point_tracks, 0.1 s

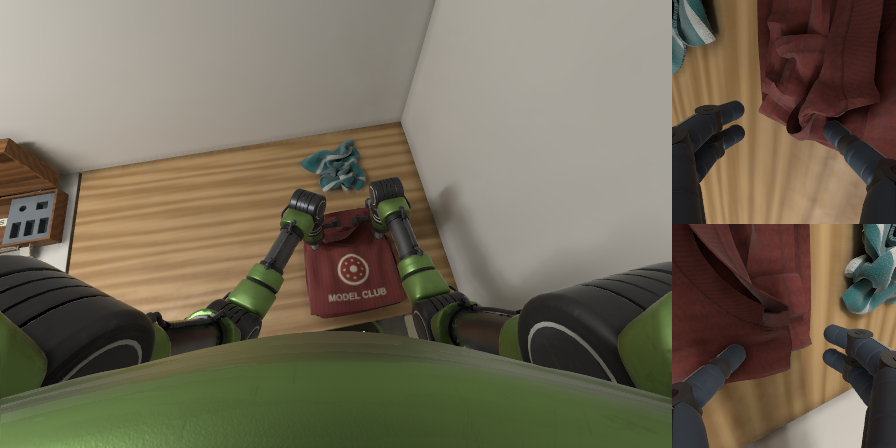R 122 -21 1010, -7 -5 100, -15 -99 -6, 68, tips 0 -43 145, 12 42 147, -12 42 147. L -77 12 995, -7 -5 100, 15 99 6, 69, tips 0 43 145, 12 -42 146, -12 -42 146. Base. Head 0 68. Camera 1026, 0 -37 -93
0: (380.0, 217.8, 0.890)
1: (373.8, 229.8, 1.012)
2: (370.1, 203.5, 1.007)
3: (0.000, -0.043, 0.145)
4: (0.012, 0.042, 0.147)
5: (-0.012, 0.042, 0.147)
10: (311.4, 229.2, 0.875)
11: (313.6, 239.9, 0.998)
12: (309.4, 213.2, 0.992)
13: (0.000, 0.043, 0.145)
14: (0.012, -0.042, 0.146)
15: (-0.012, -0.042, 0.146)
base: (0.000, 0.000, 0.000)
head: (-0.001, 1.185)

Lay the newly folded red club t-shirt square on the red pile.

0: (380.7, 221.1, 0.888)
1: (373.7, 229.9, 1.012)
2: (370.4, 203.5, 1.000)
3: (0.000, -0.044, 0.145)
4: (0.012, 0.043, 0.147)
10: (311.9, 232.7, 0.873)
11: (313.4, 240.0, 0.998)
12: (309.3, 213.3, 0.985)
13: (0.000, 0.044, 0.145)
15: (-0.012, -0.043, 0.146)
head: (-0.003, 1.186)
